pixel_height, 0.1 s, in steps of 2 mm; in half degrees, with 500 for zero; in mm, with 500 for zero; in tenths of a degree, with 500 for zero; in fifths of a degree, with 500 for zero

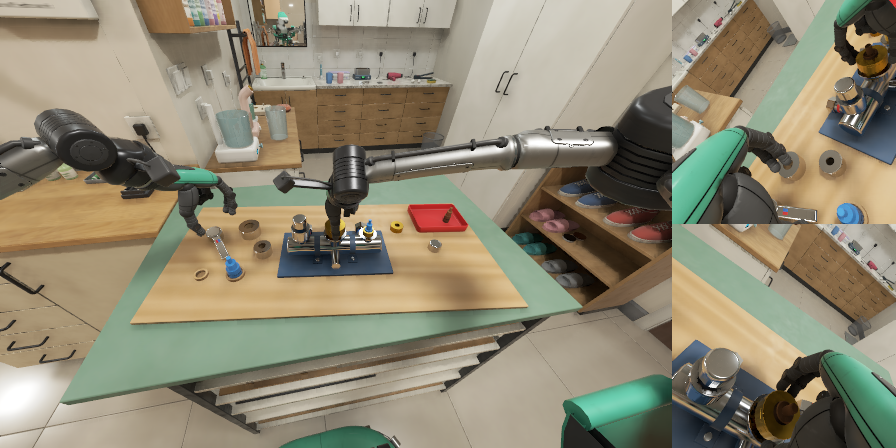R 4 355 393, -1 100 0, -2 0 100, 52, tips 14 13 124, 23 80 125, 7 80 125, -10 40 66, -21 39 60. L -242 301 349, 0 100 0, -41 0 -91, 58, tips 15 -10 124, 24 -83 125, 6 -83 125, -10 -41 66, -21 -39 60. Base. Head -11 36. Camera 1333, 1 67 75, 100 -2 0

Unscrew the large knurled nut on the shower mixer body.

R334225489500559499499t500500500i500500500m500500500r500500499l500500500 L214217516500500500501t500500500i500500500m500500500r500500499l500500500 B500500500
